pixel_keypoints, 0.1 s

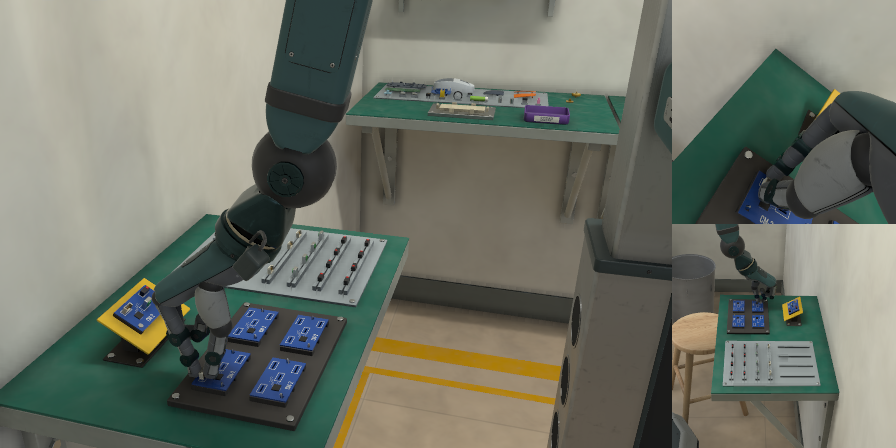R -140 144 654, 5 96 29, -95 -5 32, 0, tips 15 36 125, 16 53 126, 6 44 72. Base. Camera 427, 0 -91 -41

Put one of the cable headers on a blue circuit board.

R351545500378711497349705504t500489499i498514499m500500501 B500500500
